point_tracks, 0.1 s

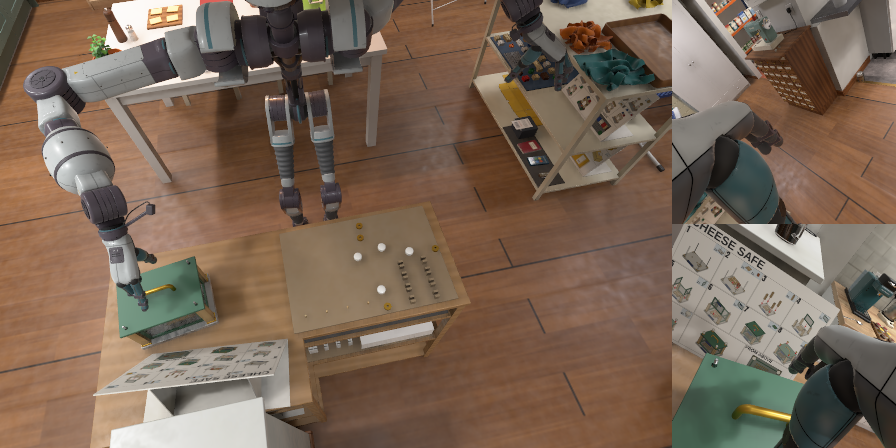R -526 164 1075, 6 52 85, 8 85 -53, 85, tips 21 -14 152, 22 128 153, 8 54 93. L 604 -436 1171, 5 51 86, -96 -21 18, 119, tips 22 14 152, 30 -130 154, 6 -130 154. Base. Camera 1210, -4 -52 -86
0: (124.0, 262.8, 0.973)
1: (150.0, 264.7, 1.102)
2: (143.4, 299.3, 1.047)
3: (0.021, -0.014, 0.152)
4: (0.022, 0.128, 0.153)
5: (0.008, 0.054, 0.093)
10: (550.1, 43.9, 1.069)
11: (509.4, 76.7, 1.184)
12: (557.5, 83.1, 1.159)
13: (0.022, 0.014, 0.152)
14: (0.030, -0.130, 0.154)
15: (0.006, -0.130, 0.154)
base: (0.000, 0.000, 0.000)

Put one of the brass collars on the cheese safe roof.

0: (130.9, 260.9, 0.979)
1: (155.2, 265.1, 1.105)
2: (150.2, 294.9, 1.057)
3: (0.021, -0.002, 0.153)
4: (0.021, 0.122, 0.155)
5: (0.008, 0.055, 0.093)
10: (550.2, 43.9, 1.068)
11: (509.5, 76.7, 1.184)
12: (557.6, 83.1, 1.159)
